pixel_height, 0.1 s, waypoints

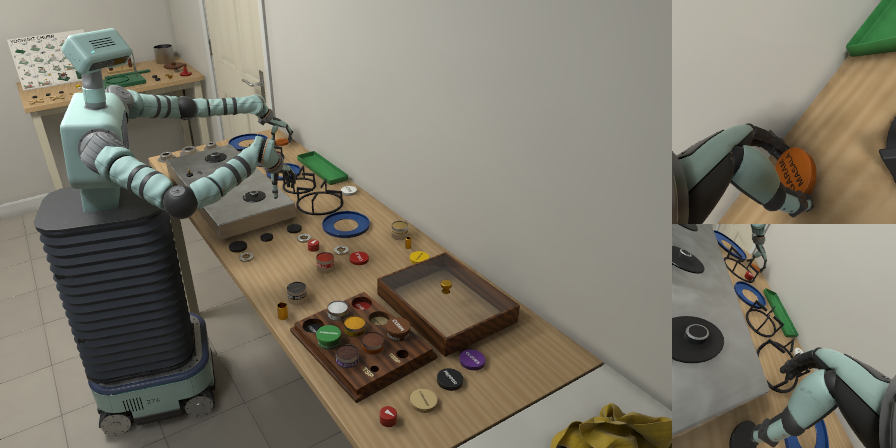R -202 839 1644, 1 100 0, 50 0 86, 69, tips 12 -2 104, 20 79 106, 6 80 105. L -273 956 2344, 0 100 0, -93 0 -38, 54, tips 13 -5 105, 20 -72 106, 5 -71 105. Base. Camera 969, -2 51 86, 100 4 0

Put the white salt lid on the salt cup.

R282189130500500501501t500500500i500499500m500500500 L281140012500500500484t501482499i499508500m500508499 B500501500
